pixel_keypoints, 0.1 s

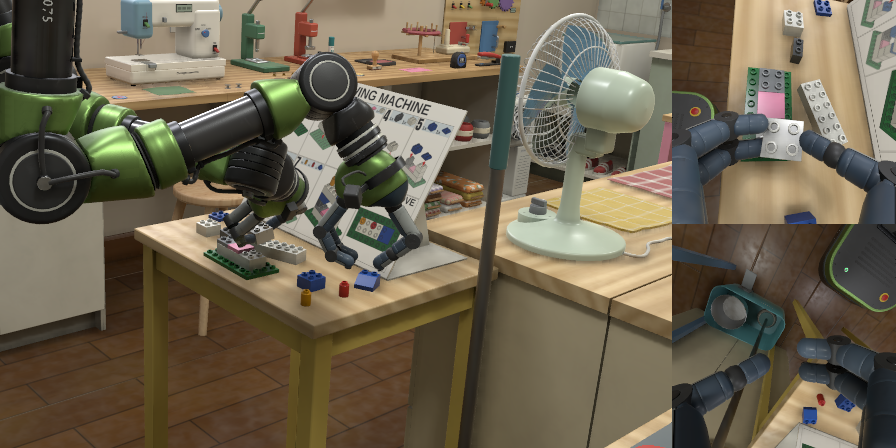R 36 55 1159, -7 95 32, -97 -14 21, 22, tips 0 -20 130, 12 19 130, -12 19 130. L -124 13 1450, -33 51 80, 82 -27 51, 25, tips 0 21 129, 12 -21 131, -12 -22 130. Base. Camera 1323, 6 -95 -32

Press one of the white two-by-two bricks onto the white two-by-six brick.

R534428500t500500500i500500500m500500500 L447462511423520502408524505t500486494i500515491m500514493 B500500500
